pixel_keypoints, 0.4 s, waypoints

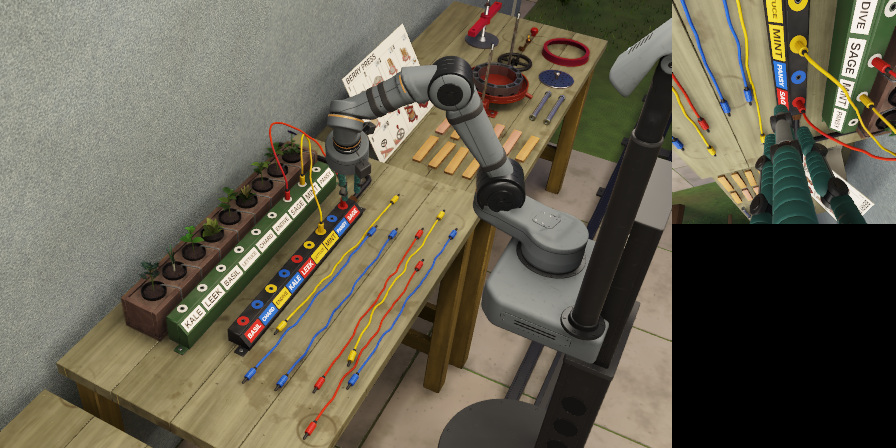R 30 -86 1990, 3 49 87, -99 11 -3, 28. Base. Camera 1417, 3 -75 -66

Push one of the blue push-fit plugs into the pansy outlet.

R510445502529465503514478505 B500500500
